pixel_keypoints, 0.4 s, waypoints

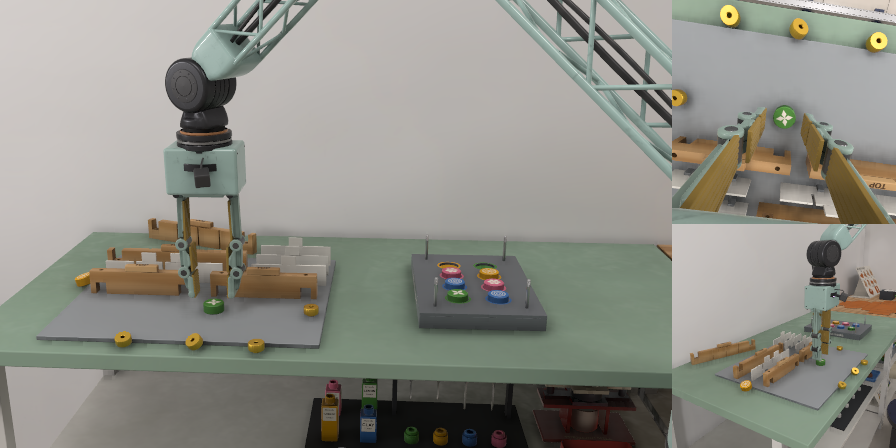R -212 99 1286, 1 96 29, -100 -1 6, 54. Base. Camera 530, 0 -96 -29

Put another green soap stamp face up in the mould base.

R374504505398604505357602505 B500500500
